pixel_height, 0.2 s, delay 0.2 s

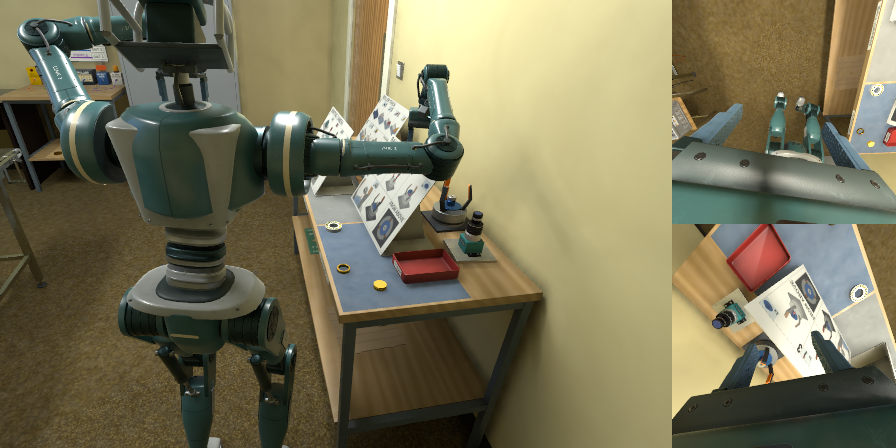R 272 366 1089, 1 100 0, -98 1 20, 74. L -433 264 1156, 0 100 0, 100 0 -8, 110. Base. Camera 684, 2 50 87, 100 -3 0

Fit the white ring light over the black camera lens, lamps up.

R382148310500474501503 L185101420
